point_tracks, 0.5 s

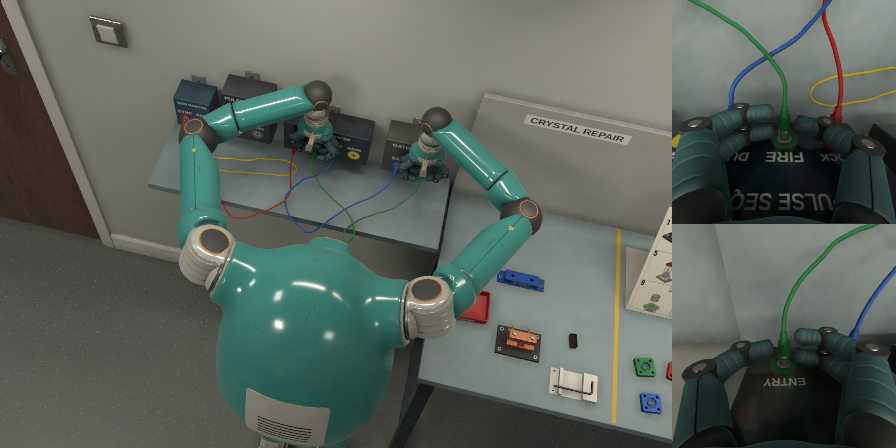R 222 -119 1929, -7 52 85, -98 -20 5, 20, tips 0 -19 129, 12 18 131, -12 18 130. L -59 -185 1950, -6 52 85, -96 -25 9, 20, tips 0 19 130, 12 -18 131, -12 -18 130. Base. Camera 1650, 6 -53 -85
0: (427.3, 150.2, 1.826)
1: (426.7, 179.1, 1.928)
2: (412.0, 176.2, 1.930)
3: (0.000, -0.019, 0.129)
4: (0.012, 0.018, 0.131)
5: (-0.012, 0.018, 0.130)
10: (314.6, 124.9, 1.848)
11: (305.8, 151.8, 1.952)
12: (320.1, 155.4, 1.948)
13: (0.000, 0.019, 0.130)
14: (0.012, -0.018, 0.131)
15: (-0.012, -0.018, 0.130)
base: (0.000, 0.000, 0.000)

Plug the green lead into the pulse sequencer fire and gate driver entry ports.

0: (423.1, 148.7, 1.786)
1: (422.3, 177.9, 1.888)
2: (407.8, 176.1, 1.888)
3: (0.000, -0.018, 0.129)
4: (0.012, 0.017, 0.130)
5: (-0.012, 0.017, 0.130)
10: (308.3, 122.7, 1.811)
11: (300.2, 150.5, 1.915)
12: (314.5, 153.3, 1.913)
13: (0.000, 0.018, 0.130)
15: (-0.012, -0.018, 0.131)
